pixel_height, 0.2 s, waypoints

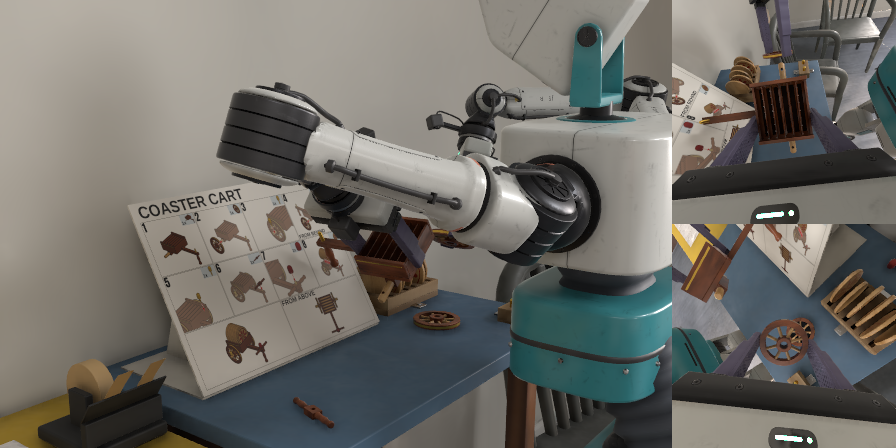R 204 332 1438, -27 87 -40, -2 41 91, 83. L 81 316 1253, 42 65 64, 83 0 -55, 88. Camera 492, 0 21 98, 100 1 0

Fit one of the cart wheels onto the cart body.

R445214204474507512488 L388252176500500500487
